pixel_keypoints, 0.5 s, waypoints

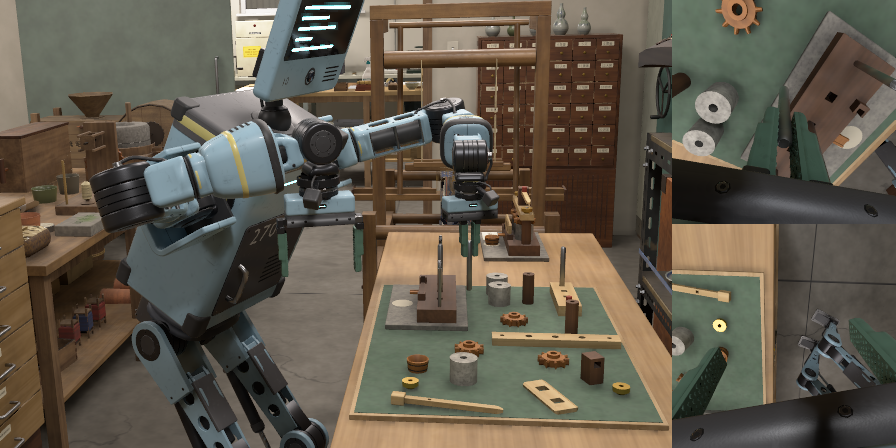R -24 70 1428, 3 97 24, -99 6 -12, 110. L 291 58 1883, 3 97 24, -99 7 -16, 11. Base. Camera 671, -3 -97 -24

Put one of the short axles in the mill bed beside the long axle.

R482455500 L603465495598546496606545495 B500500500
